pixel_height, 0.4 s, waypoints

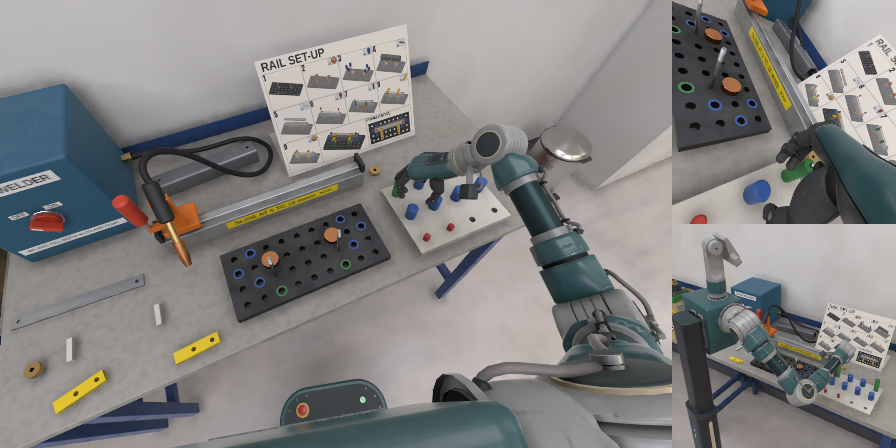R 188 595 428, 1 100 0, -90 1 44, 47, tips 15 16 124, 24 78 125, 6 78 125, -10 41 65, -22 40 59. Base. Head -9 59. Camera 701, 0 86 51, 100 0 0

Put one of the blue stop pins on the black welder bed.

R411207055500500500500t500500500i500500500m500500500r500500499l500500499 B500500500
